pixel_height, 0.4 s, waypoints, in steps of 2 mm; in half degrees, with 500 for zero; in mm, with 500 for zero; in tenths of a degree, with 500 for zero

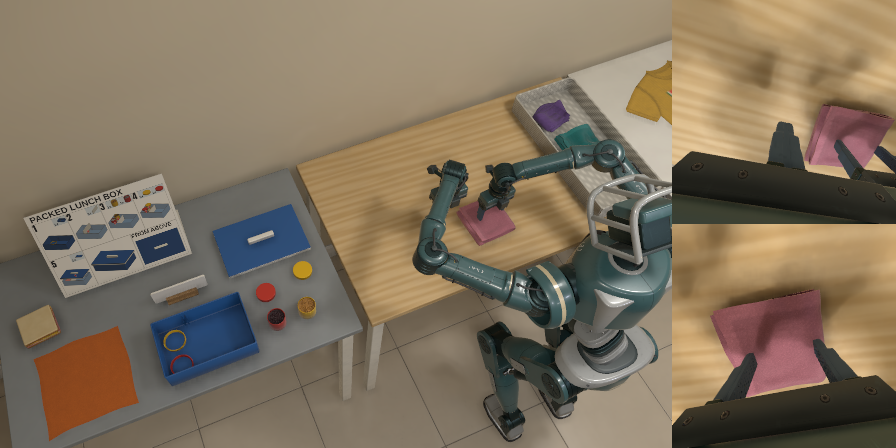R 506 1752 1139, 0 100 0, 89 0 46, 78. L 339 1693 1107, 0 100 0, 91 0 40, 0. Base. Camera 2601, -1 85 53, 100 1 0

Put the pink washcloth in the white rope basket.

R488215409500500501457 L444209454 B500500500
